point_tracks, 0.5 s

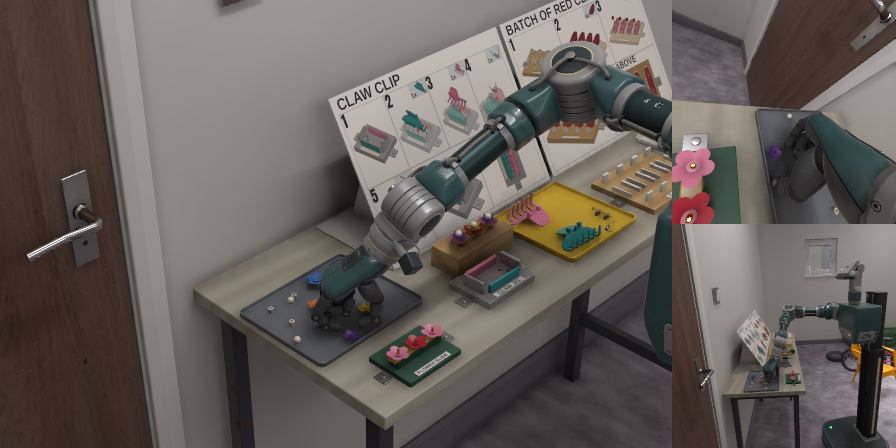R 20 161 1711, 6 85 53, -99 10 -5, 12, tips 17 28 107, 17 66 108, 7 43 74, -10 40 65, -22 40 58. Camera 1056, -2 -85 -53
0: (344.1, 263.5, 1.647)
1: (358.8, 327.4, 1.711)
2: (338.0, 329.5, 1.710)
3: (0.017, 0.028, 0.107)
4: (0.017, 0.066, 0.108)
5: (0.007, 0.043, 0.074)
6: (-0.010, 0.040, 0.065)
7: (-0.022, 0.040, 0.058)

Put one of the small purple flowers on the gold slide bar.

0: (344.4, 256.6, 1.641)
1: (359.1, 321.0, 1.705)
2: (338.2, 323.1, 1.704)
3: (0.017, 0.027, 0.106)
6: (-0.010, 0.041, 0.066)
7: (-0.022, 0.039, 0.059)
